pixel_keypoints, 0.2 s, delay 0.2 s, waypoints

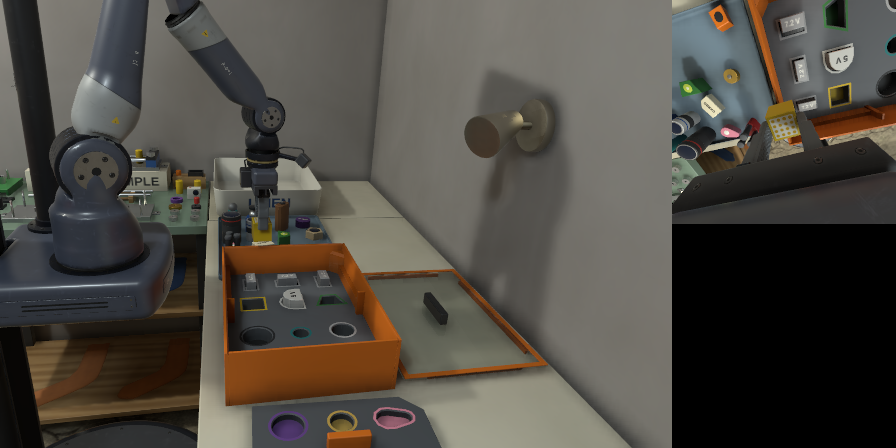R -159 -8 1038, -7 93 36, 27 36 -89, 37. Base. Camera 533, 7 -93 -36

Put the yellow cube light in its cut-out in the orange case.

R422454431419534429423547436 B500501500
